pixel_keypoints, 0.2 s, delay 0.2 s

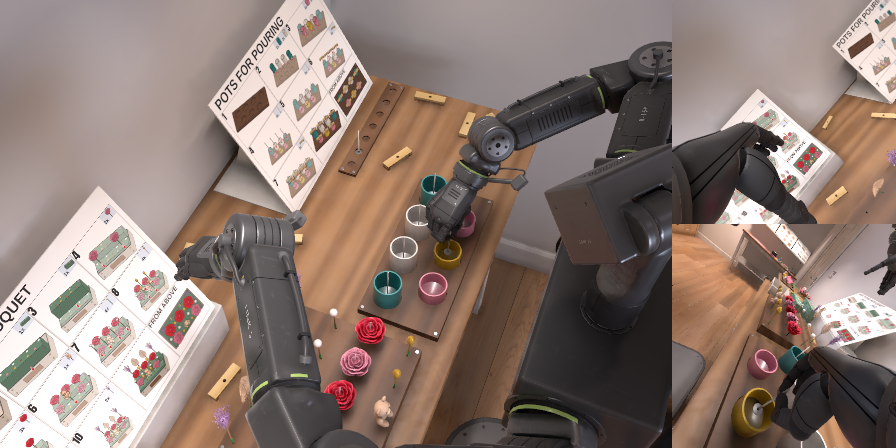R 205 26 1347, -3 65 76, -70 53 -48, 0, tips 14 31 90, 16 44 92, 5 37 61, -8 34 54, -18 33 49. L -156 78 1018, 4 59 80, 83 43 -36, 81, tips 13 10 103, 18 -89 104, 3 -90 105, -11 -90 102, -24 -88 86. Base. Camera 1993, -4 -59 -81

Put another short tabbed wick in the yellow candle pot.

R619465517612526515605535515t500501500i500499500m500500501r500500500l500500500 L372507500
